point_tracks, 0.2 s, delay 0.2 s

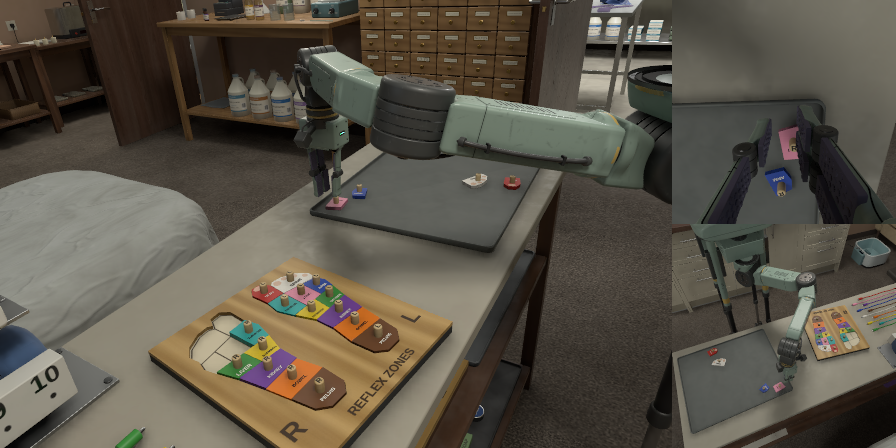R -15 -78 1056, 7 88 47, -84 -20 51, 24. Base. Camera 503, -7 -88 -47
0: (323.1, 130.0, 1.000)
1: (336.8, 187.2, 1.045)
2: (319.3, 183.8, 1.067)
base: (0.000, 0.000, 0.000)

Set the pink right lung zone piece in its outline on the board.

0: (330.0, 131.3, 1.042)
1: (343.0, 186.0, 1.089)
2: (325.4, 183.1, 1.109)
